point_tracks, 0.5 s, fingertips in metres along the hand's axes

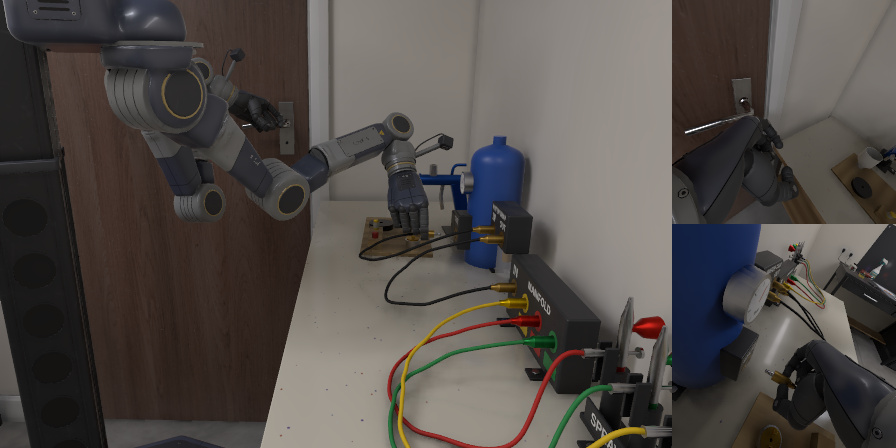R 175 31 1044, 22 94 26, -5 28 -96, 2, tips 18 34 106, 18 57 108, 6 45 63, -10 44 56, -22 42 50. L -143 -236 1310, 67 74 -2, -33 28 -90, 17, tips 17 -24 106, 17 -69 108, 7 -43 74, -10 -40 67, -21 -39 60. Base. Camera 1179, 0 -96 -29
0: (411.9, 181.0, 1.012)
1: (421.8, 236.8, 1.054)
2: (423.1, 240.2, 1.033)
3 thumb: (0.018, 0.034, 0.106)
4 index: (0.018, 0.057, 0.108)
5 middle: (0.006, 0.045, 0.063)
6 ring: (-0.010, 0.044, 0.056)
7 little: (-0.022, 0.042, 0.050)
10: (246.6, 94.0, 1.312)
11: (275.2, 130.0, 1.293)
12: (281.5, 128.4, 1.326)
13 thumb: (0.017, -0.024, 0.106)
14 index: (0.017, -0.069, 0.108)
15 middle: (0.007, -0.043, 0.074)
16 ring: (-0.010, -0.040, 0.067)
17 little: (-0.021, -0.039, 0.060)
base: (0.000, 0.000, 0.000)

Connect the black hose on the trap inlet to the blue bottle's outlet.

0: (423.2, 180.6, 1.009)
1: (431.5, 236.5, 1.052)
2: (433.1, 239.8, 1.033)
3 thumb: (0.020, 0.046, 0.100)
4 index: (0.022, 0.041, 0.097)
5 middle: (0.006, 0.044, 0.062)
6 ring: (-0.010, 0.043, 0.055)
10: (246.7, 93.9, 1.312)
11: (275.3, 130.0, 1.293)
12: (281.6, 128.3, 1.326)
15 middle: (0.007, -0.043, 0.075)
